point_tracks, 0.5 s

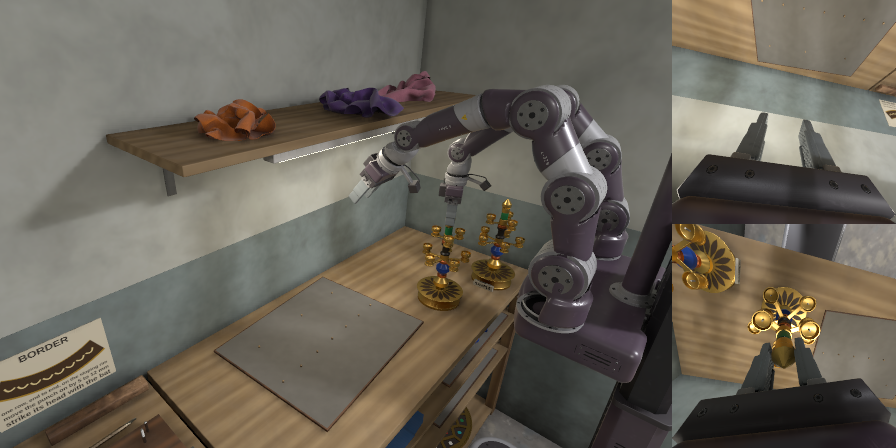R 366 -15 1292, -2 90 43, -32 40 -86, 31. L 67 -80 1082, -48 55 68, -64 32 -70, 45. Base. Camera 843, 2 -90 -43
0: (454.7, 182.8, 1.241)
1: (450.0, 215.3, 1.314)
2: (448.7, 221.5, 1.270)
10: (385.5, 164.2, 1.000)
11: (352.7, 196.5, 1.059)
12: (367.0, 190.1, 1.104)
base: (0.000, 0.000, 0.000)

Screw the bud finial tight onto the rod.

0: (454.3, 183.0, 1.242)
1: (452.4, 218.4, 1.294)
2: (446.3, 218.7, 1.292)
10: (385.5, 164.2, 1.000)
11: (352.7, 196.4, 1.059)
12: (367.1, 190.1, 1.105)
